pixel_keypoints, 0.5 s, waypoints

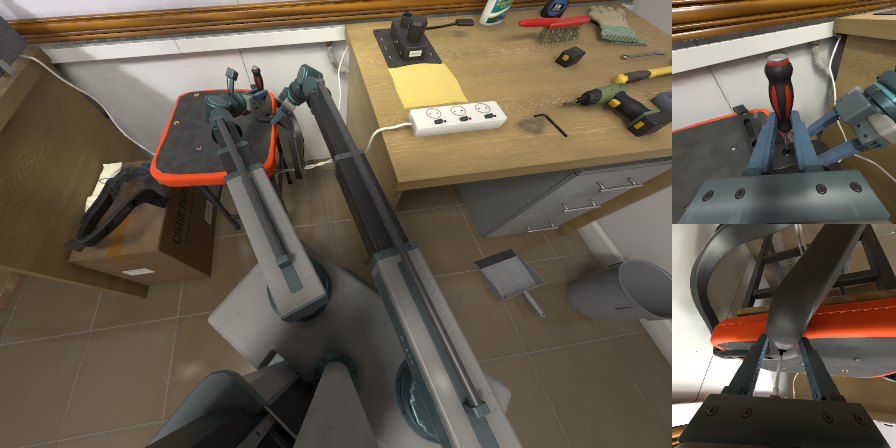R -233 -422 907, -64 15 76, -27 88 -40, 47. L -270 -473 826, 30 -64 71, 95 28 -15, 20. Camera 1211, 0 -45 -89

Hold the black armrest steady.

R455314500443331498438346503 L422316498427302505422303496
